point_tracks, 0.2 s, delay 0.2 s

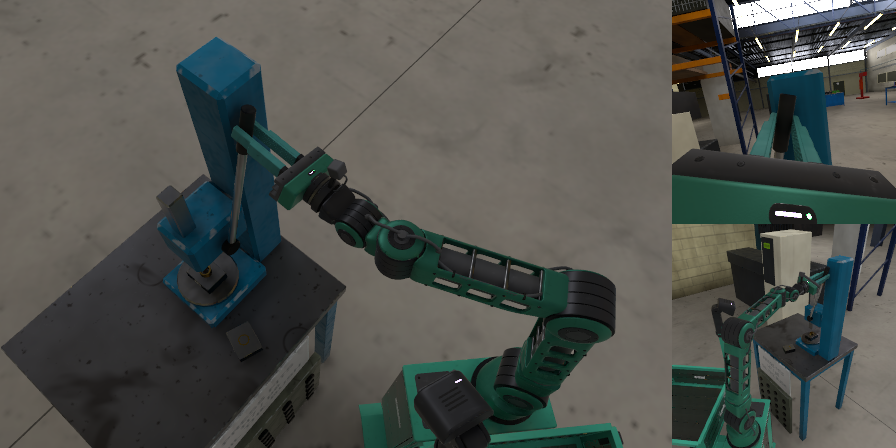R -167 -173 931, -76 -63 12, 55 -53 64, 27. Camera 1382, 4 -47 -88
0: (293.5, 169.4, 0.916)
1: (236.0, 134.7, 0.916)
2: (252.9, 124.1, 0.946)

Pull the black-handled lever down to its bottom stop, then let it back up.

0: (274.5, 183.4, 0.888)
1: (219.1, 146.2, 0.896)
2: (226.8, 140.0, 0.907)
